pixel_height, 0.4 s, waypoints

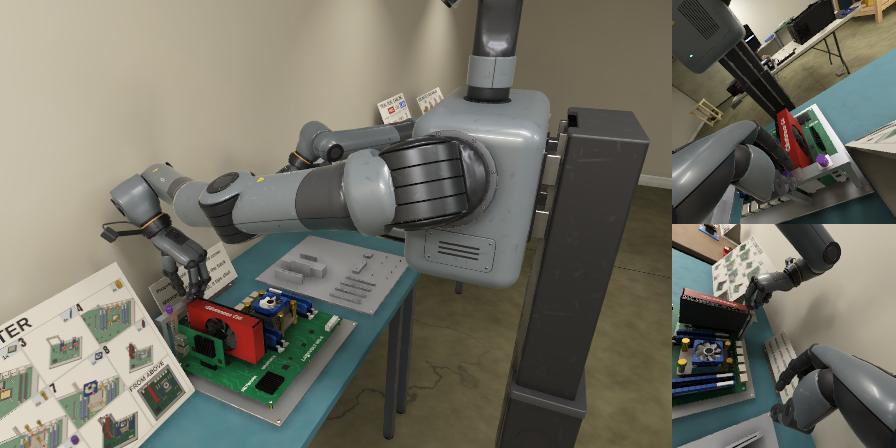R -141 493 1077, 0 100 0, -95 0 -31, 7, tips 16 30 124, 25 63 125, 6 44 74, -13 40 67. L -314 549 831, 0 100 -1, -96 0 26, 8, tips 16 -34 124, 24 -57 125, 6 -59 125, -13 -42 56. Base. Camera 702, 0 43 90, 100 0 0

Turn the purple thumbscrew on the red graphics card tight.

R280217209500500500501t500500500i500499500m500500500r500500499 L187290153501416500512t501507499i501493500m500495500r500502506 B500500500
